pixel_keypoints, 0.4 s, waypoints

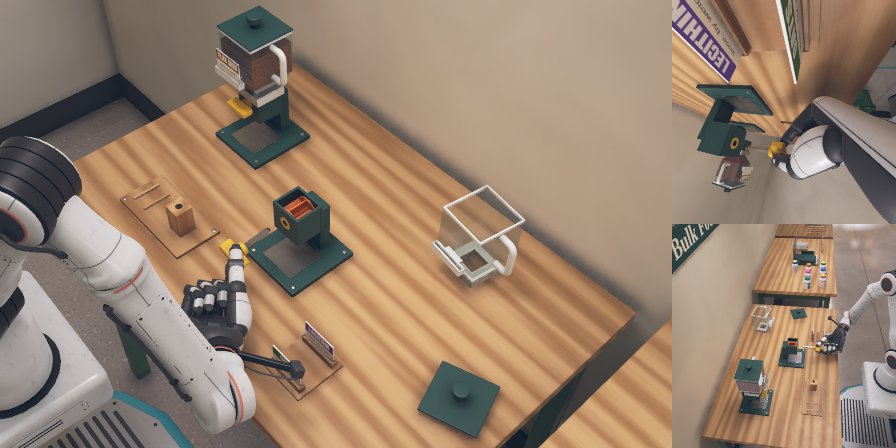R -174 59 1354, 4 -92 38, -31 35 88, 0, tips 22 53 176, 24 82 178, 9 64 89, -14 61 79, -31 60 72. Base. Camera 1169, 1 -66 -75

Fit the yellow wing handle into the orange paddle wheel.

R397647509409543506406547506t502517494i502483494m500500500r499500500l501499501 B500500500
